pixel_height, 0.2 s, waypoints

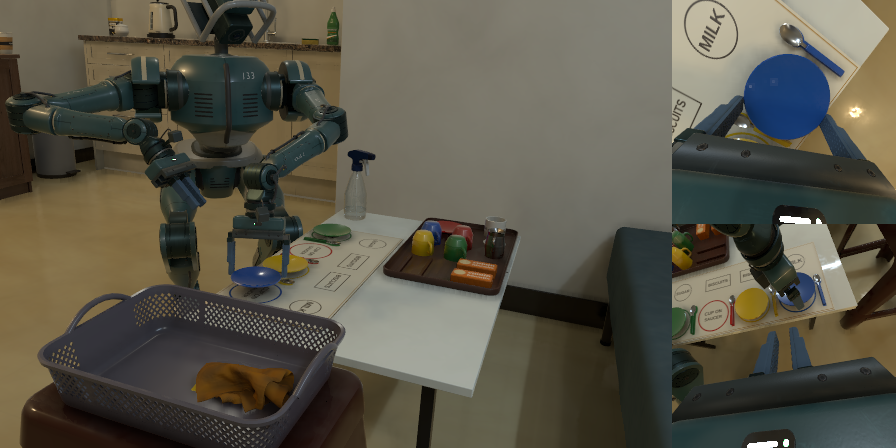R -306 367 1251, 65 71 -26, -38 0 -93, 17. L -156 496 1168, -1 97 -23, -100 0 4, 107. Base. Camera 543, 1 31 95, 100 -4 0

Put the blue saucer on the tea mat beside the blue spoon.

R196201176500500500500 L256279027499500500503 B500500500
